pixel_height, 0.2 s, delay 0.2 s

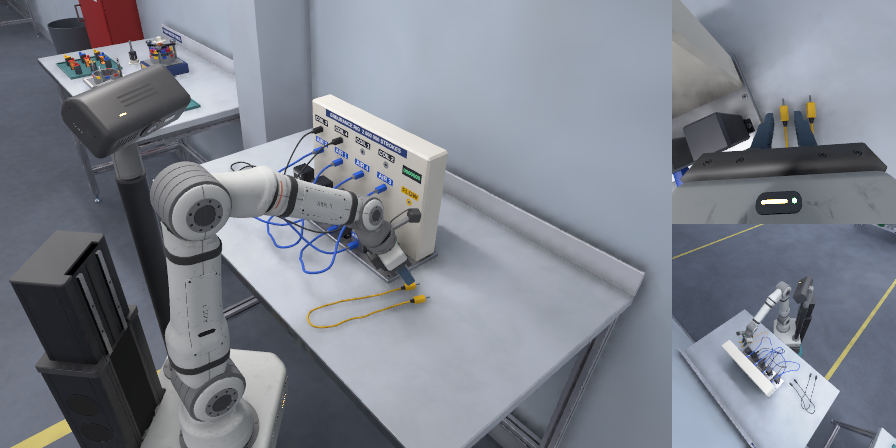R 158 762 865, 48 87 15, 32 -1 -95, 29. Base. Camera 811, 0 58 81, 100 0 0

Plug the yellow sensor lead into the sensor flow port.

R406282021500500500500
